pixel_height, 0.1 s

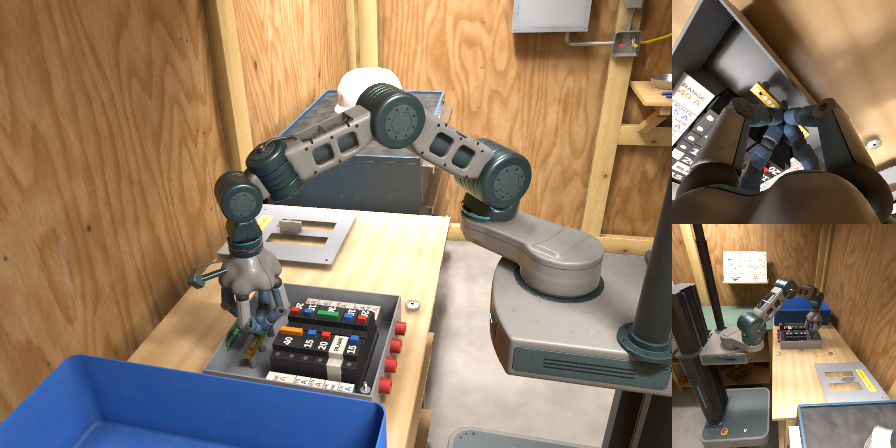R -183 635 815, 0 100 0, 22 0 98, 8, tips 0 -14 153, 13 0 153, 0 13 153, -13 0 154. Base. Camera 704, -3 47 88, 100 6 0

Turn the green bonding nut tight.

R257324065501531500492t500514492i476500484m500476484r525500483 B500500500
